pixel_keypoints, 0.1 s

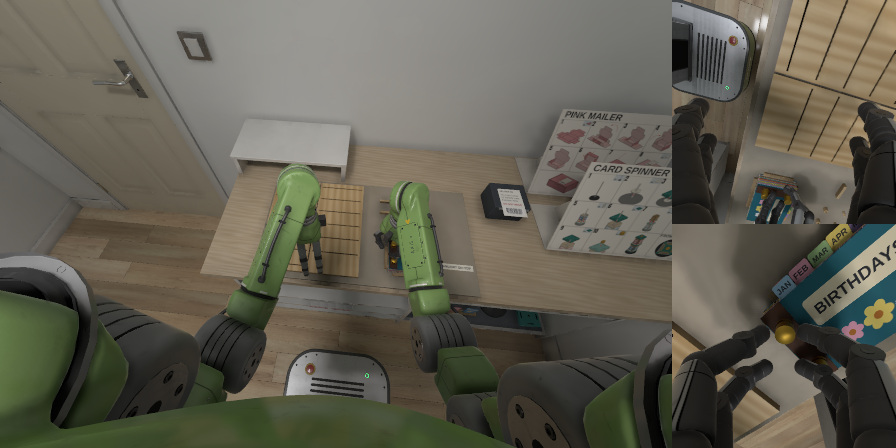R 172 70 836, 0 51 86, 70 61 -37, 23, tips 18 -20 147, 18 19 147, -18 18 146, -18 -19 146. L -72 59 726, 0 51 86, -16 -85 51, 126, tips 18 74 147, 18 -75 147, -18 -74 147, -18 74 147. Base. Camera 819, 0 -52 -86

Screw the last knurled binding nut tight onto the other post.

R561503499550527497557537501t501506500i500495500m500496501r500505500 L469497500470497500476567500t500500500i500500500m500500500r500500500 B500500500
